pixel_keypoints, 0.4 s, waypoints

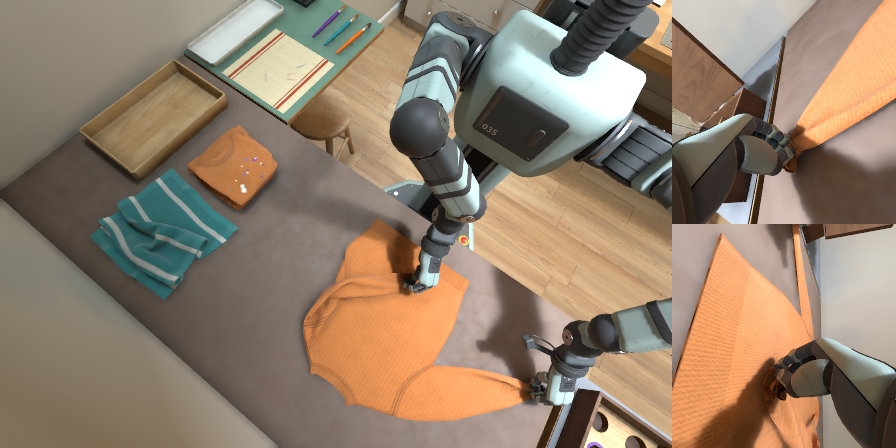R 192 145 835, -47 38 79, 16 92 -35, 0, tips 14 46 99, 19 51 106, 4 45 104, -10 42 102. L 465 381 770, -7 37 93, -2 -93 37, 0, tips 15 -42 101, 18 -52 106, 4 -45 103, -10 -44 102. Base. Camera 1616, 7 -37 -93

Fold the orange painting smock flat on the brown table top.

R608563500572569506575598494t498469506i499509499m500515501r500515500 L731747504693732504695746504t504471479i499527487m500508495r500500500 B500500500
